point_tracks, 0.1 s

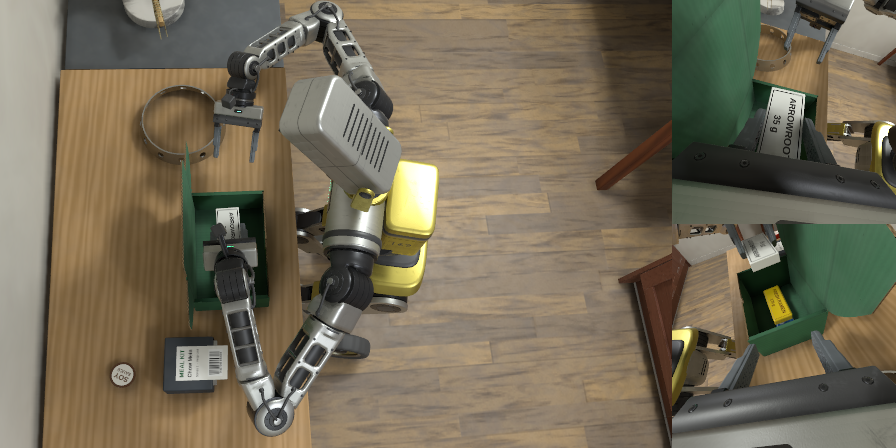R -242 -165 1612, -15 95 27, -99 -13 -8, 74. L -239 14 1508, -17 -51 85, 99 -7 15, 51. Base. Camera 1650, 12 -32 -94
0: (238.8, 103.4, 1.580)
1: (253.0, 156.4, 1.616)
2: (213.5, 151.0, 1.608)
10: (229.7, 259.1, 1.406)
11: (243.8, 228.3, 1.513)
12: (211.6, 230.7, 1.502)
base: (0.000, 0.000, 0.000)

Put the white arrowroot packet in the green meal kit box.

0: (238.8, 103.4, 1.580)
1: (253.0, 156.5, 1.616)
2: (213.5, 151.0, 1.608)
10: (228.2, 260.3, 1.446)
11: (242.5, 230.4, 1.552)
12: (212.0, 232.0, 1.542)
